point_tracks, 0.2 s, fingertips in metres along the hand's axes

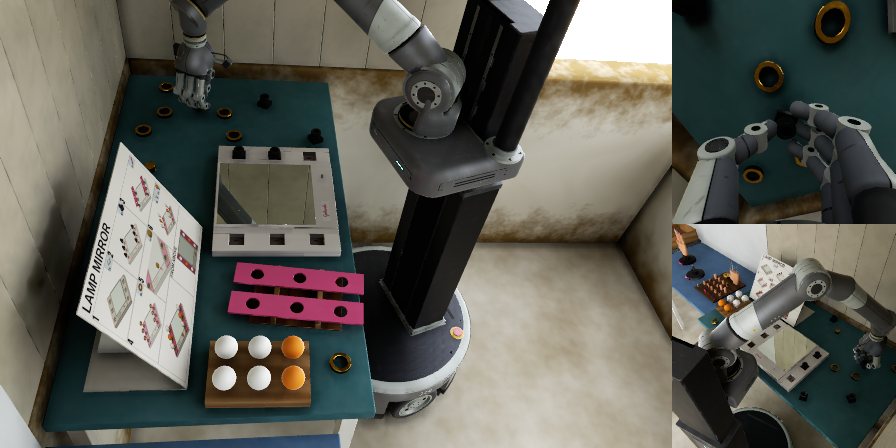R -389 -362 1676, -11 67 74, -33 68 -66, 21, tips 0 -21 174, 30 16 176, 0 24 179, -30 16 176. Base. Camera 1923, 11 -67 -73
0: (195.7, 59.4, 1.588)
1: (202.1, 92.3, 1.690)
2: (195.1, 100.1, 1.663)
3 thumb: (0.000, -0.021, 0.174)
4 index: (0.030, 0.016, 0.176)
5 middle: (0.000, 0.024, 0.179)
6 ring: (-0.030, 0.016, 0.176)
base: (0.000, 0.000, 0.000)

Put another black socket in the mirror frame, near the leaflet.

0: (197.6, 67.5, 1.551)
1: (203.7, 101.8, 1.649)
2: (198.5, 106.8, 1.632)
3 thumb: (0.000, -0.015, 0.173)
5 middle: (0.000, 0.013, 0.176)
